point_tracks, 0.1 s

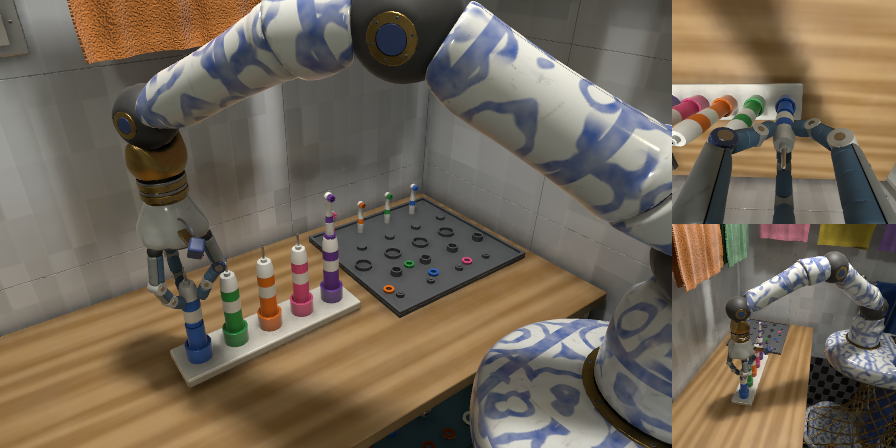R -207 94 709, 5 87 49, -100 8 -4, 19, tips 0 -18 146, 16 9 146, -15 9 145. Base. Camera 567, -2 -87 -50
0: (169.5, 215.1, 0.650)
1: (201.3, 289.4, 0.710)
2: (173.0, 291.7, 0.708)
3: (0.000, -0.018, 0.146)
4: (0.016, 0.009, 0.146)
5: (-0.015, 0.009, 0.145)
base: (0.000, 0.000, 0.000)

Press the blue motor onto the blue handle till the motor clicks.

0: (170.3, 219.4, 0.654)
1: (196.4, 293.5, 0.713)
2: (179.1, 294.9, 0.712)
3: (0.001, 0.007, 0.131)
4: (-0.014, -0.011, 0.123)
5: (0.012, -0.008, 0.125)
